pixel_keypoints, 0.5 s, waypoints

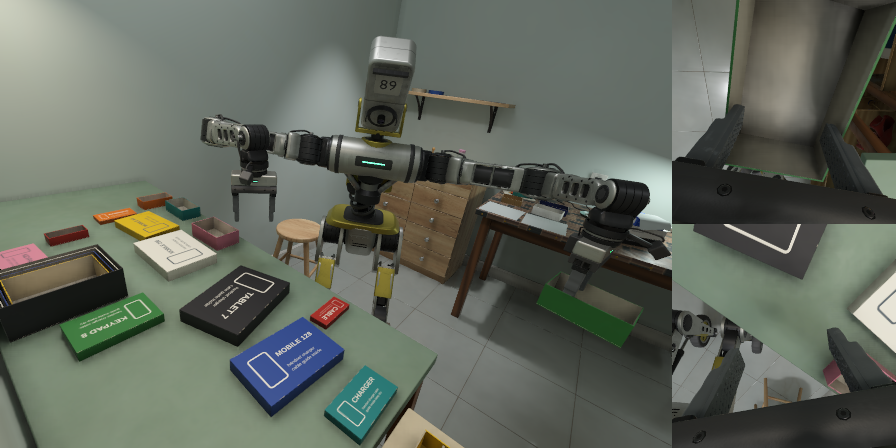R -220 -21 864, -11 90 42, -97 0 -25, 78. L 502 139 678, -11 90 41, -77 19 -61, 71. Base. Camera 526, 11 -90 -41

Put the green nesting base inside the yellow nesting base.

R418423500 L760521500727607497742586503 B478500500
